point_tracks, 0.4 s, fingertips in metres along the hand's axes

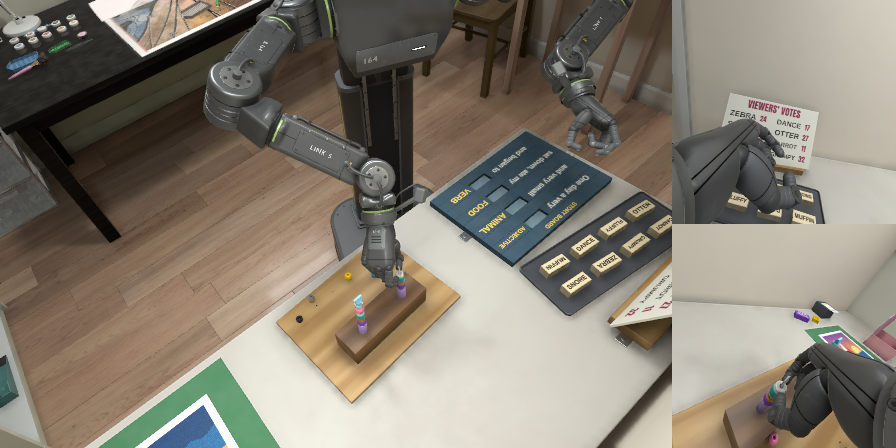R 119 102 908, 38 65 66, -30 76 -57, 6, tips 15 25 90, 15 51 92, 6 37 55, -8 35 49, -18 34 45. L 479 -132 897, -32 95 2, -83 -29 48, 12, tips 14 -22 90, 14 -57 92, 5 -36 62, -8 -34 56, -18 -33 50. Base. Camera 906, -13 -62 -77
0: (376.5, 236.7, 0.829)
1: (398.3, 270.1, 0.916)
2: (395.2, 281.4, 0.901)
3 thumb: (0.015, 0.025, 0.090)
4 index: (0.015, 0.051, 0.092)
5 middle: (0.006, 0.037, 0.055)
6 ring: (-0.008, 0.035, 0.049)
7 little: (-0.018, 0.034, 0.045)
10: (607.1, 93.7, 0.895)
11: (577.2, 151.8, 0.905)
12: (595.4, 155.4, 0.889)
13 thumb: (0.014, -0.022, 0.090)
14 index: (0.014, -0.057, 0.092)
15 middle: (0.005, -0.036, 0.062)
16 ring: (-0.008, -0.034, 0.056)
17 little: (-0.018, -0.033, 0.050)
base: (0.000, 0.000, 0.000)

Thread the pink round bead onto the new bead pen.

0: (351.6, 227.2, 0.863)
1: (379.8, 262.3, 0.942)
2: (372.3, 276.1, 0.923)
3 thumb: (0.014, 0.020, 0.090)
4 index: (0.014, 0.059, 0.091)
5 middle: (0.006, 0.036, 0.059)
6 ring: (-0.008, 0.035, 0.051)
7 little: (-0.018, 0.033, 0.048)
10: (606.9, 93.6, 0.895)
11: (577.0, 151.7, 0.905)
12: (595.2, 155.4, 0.889)
16 ring: (-0.008, -0.034, 0.055)
17 little: (-0.017, -0.033, 0.050)
